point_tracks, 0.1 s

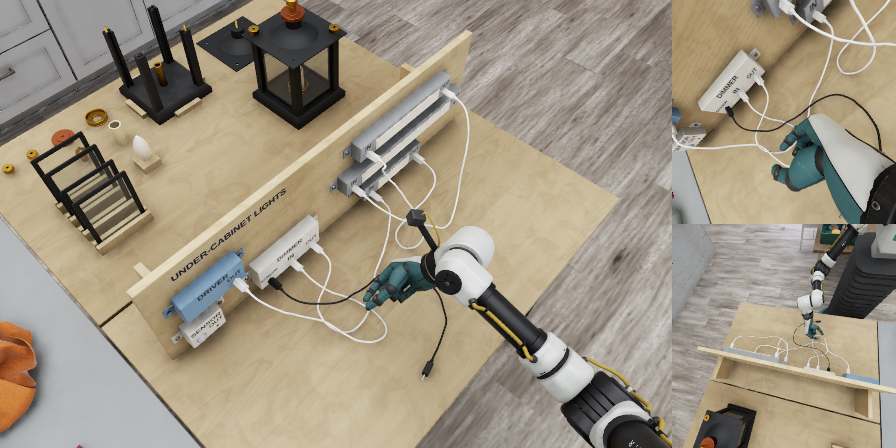R 65 144 1056, -73 67 12, -5 -22 97, 13, tips 15 28 124, 15 67 126, 6 44 74, -10 40 66, -21 39 60. Base. Camera 1058, 0 -57 -82
0: (416.8, 257.0, 1.042)
1: (370.3, 302.0, 1.040)
2: (368.5, 295.9, 1.072)
3: (0.015, 0.028, 0.124)
4: (0.015, 0.067, 0.126)
5: (0.006, 0.044, 0.074)
6: (-0.010, 0.040, 0.066)
7: (-0.021, 0.039, 0.060)
base: (0.000, 0.000, 0.000)

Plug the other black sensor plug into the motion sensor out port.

0: (427.5, 258.6, 1.041)
1: (388.4, 310.3, 1.035)
2: (382.4, 302.5, 1.065)
3: (0.014, 0.027, 0.124)
4: (0.015, 0.066, 0.126)
6: (-0.010, 0.040, 0.065)
